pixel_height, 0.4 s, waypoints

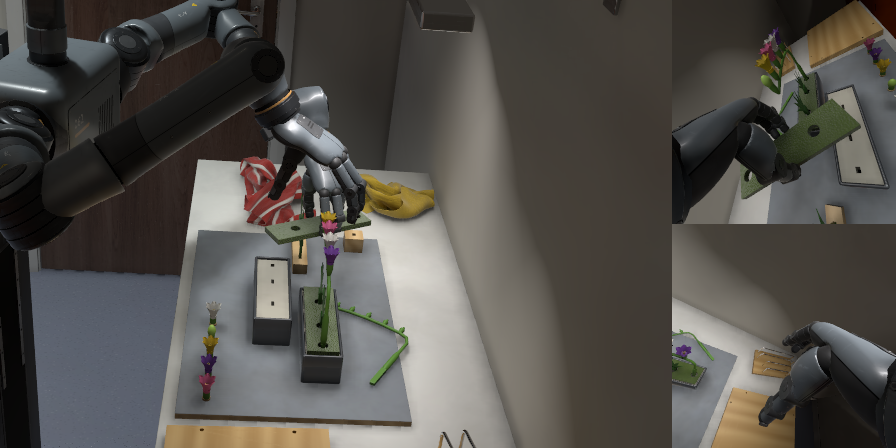R 32 652 1259, 0 100 0, 98 0 -18, 96, tips 17 -13 122, 29 106 123, 6 107 125, -18 107 121. L 53 909 1665, 0 100 1, -51 -1 86, 52, tips 17 -12 124, 27 -81 124, 6 -81 124, -13 -42 57. Base. Camera 1092, 5 48 88, 100 -9 0

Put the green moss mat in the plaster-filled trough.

R314198441500500500500 L300227178499439500486t501490499i500505500m500505499r500500500 B500500500
